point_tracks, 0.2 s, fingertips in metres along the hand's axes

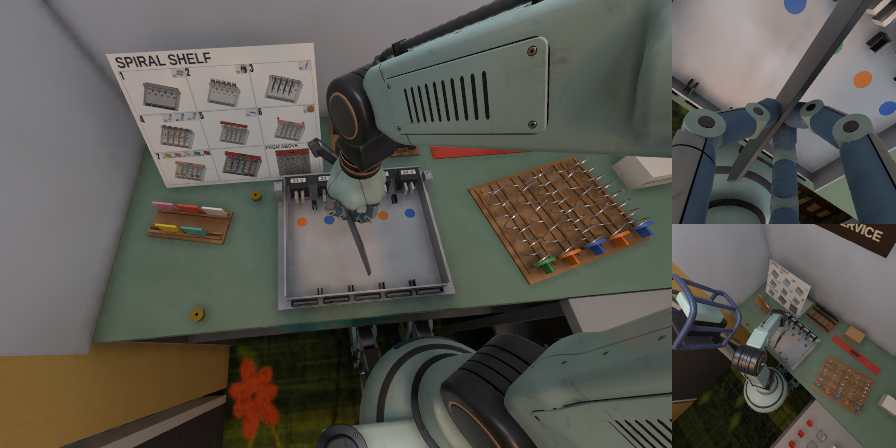R 30 -22 513, -3 44 90, 95 -28 17, 0, tips 0 -10 146, 5 4 146, -6 4 145. Base. Camera 602, 0 -43 -90
0: (356.8, 174.8, 0.405)
1: (345.4, 213.3, 0.511)
2: (355.1, 210.5, 0.514)
3 thumb: (0.000, -0.010, 0.146)
4 index: (0.005, 0.004, 0.146)
5 middle: (-0.006, 0.004, 0.145)
base: (0.000, 0.000, 0.000)

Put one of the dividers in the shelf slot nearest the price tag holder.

0: (324.0, 188.2, 0.410)
1: (316.5, 222.9, 0.517)
2: (331.0, 221.4, 0.519)
3 thumb: (0.000, 0.006, 0.136)
4 index: (-0.014, -0.008, 0.130)
5 middle: (0.012, -0.008, 0.131)
